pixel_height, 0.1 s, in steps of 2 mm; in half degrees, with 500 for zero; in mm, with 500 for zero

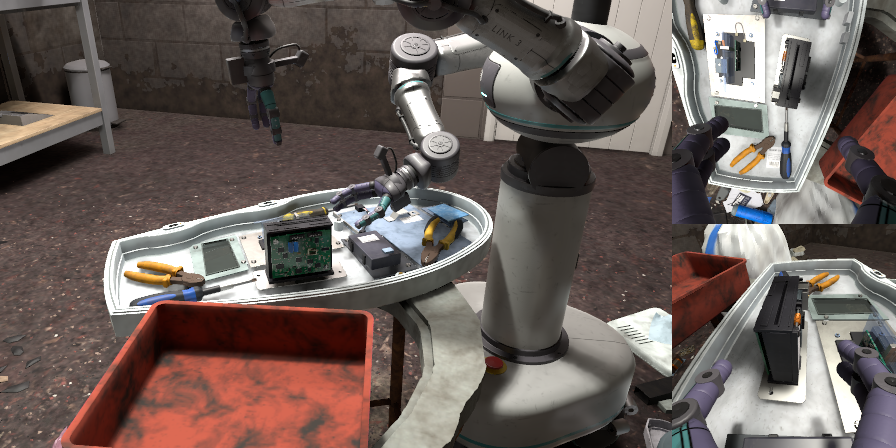R 20 352 756, -84 38 -40, -43 -1 90, 66, tips 0 -39 96, 8 38 97, -8 38 97. L -91 212 720, 10 99 4, 38 0 -93, 68, tips 0 40 96, 8 -39 97, -8 -39 97. Camera 940, 0 44 90, 100 0 0

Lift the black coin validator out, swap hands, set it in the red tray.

R338217292500500500500t500500500i500500500m500500500 L267128364500500500499t500500500i500500500m500500500
